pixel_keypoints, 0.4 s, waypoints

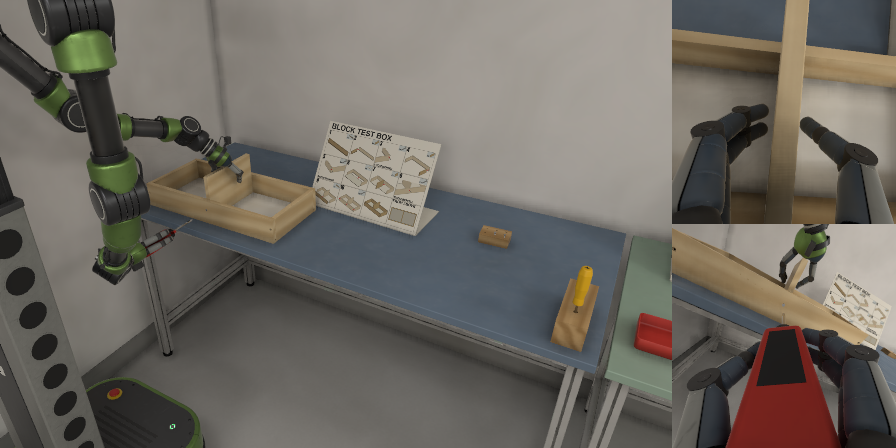R -528 44 1635, 52 -39 76, 73 -25 -63, 35, tips 0 -26 144, 12 26 146, -12 26 146. L -359 -160 1861, 25 53 81, 88 24 -42, 34, tips 0 26 145, 12 -25 147, -12 -25 147. Base. Camera 905, -1 -86 -50

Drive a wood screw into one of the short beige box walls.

R282558477312533475318529481t500540479i500467487m500466487 L373366464395404465380399468t500500500i500500500m500500500 B500500500
